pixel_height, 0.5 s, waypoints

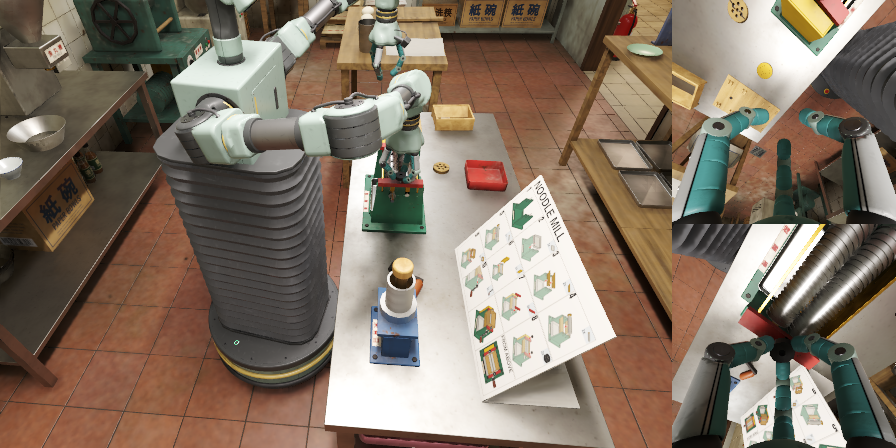R 156 670 887, 0 100 0, 100 0 8, 23, tips 0 -21 145, 16 8 145, -17 8 145. L 131 541 1234, 0 100 0, -46 0 -89, 40, tips 0 28 146, 24 -14 147, -24 -14 147. Base. Camera 853, -2 69 72, 100 3 0

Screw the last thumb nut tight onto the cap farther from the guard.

R400175180500631500485t500520490i482486489m519485487 L383071312500500500499i500500500m500500499 B500500500
